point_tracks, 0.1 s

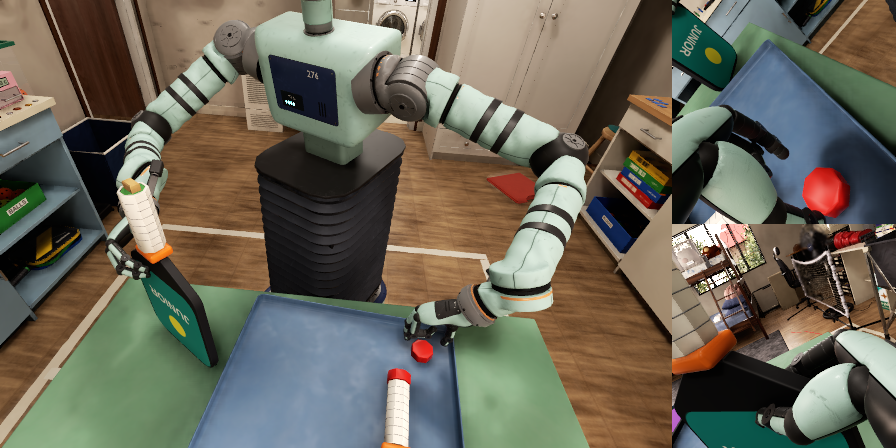R -297 67 561, 73 65 -22, -61 47 -64, 8, tips 14 28 104, 18 48 105, 5 49 105. L 162 204 629, -4 79 62, 99 12 -8, 34, tips 12 -7 105, 13 -71 106, 5 -36 62. Base. Camera 599, 5 -78 -62
0: (105.8, 216.1, 0.588)
1: (157.4, 260.0, 0.570)
2: (140.9, 269.4, 0.553)
3: (0.014, 0.028, 0.104)
4: (0.018, 0.048, 0.105)
5: (0.005, 0.049, 0.105)
10: (440.5, 292.3, 0.555)
11: (440.5, 339.0, 0.627)
12: (410.1, 334.7, 0.631)
13: (0.012, -0.007, 0.105)
14: (0.013, -0.071, 0.106)
15: (0.005, -0.036, 0.062)
base: (0.000, 0.000, 0.000)

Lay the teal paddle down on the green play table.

0: (105.9, 217.0, 0.589)
1: (155.3, 262.2, 0.569)
2: (143.4, 269.0, 0.556)
3: (0.017, 0.060, 0.088)
4: (0.016, 0.026, 0.094)
5: (0.004, 0.038, 0.099)
10: (439.6, 294.2, 0.557)
11: (439.7, 340.4, 0.629)
12: (409.5, 336.1, 0.634)
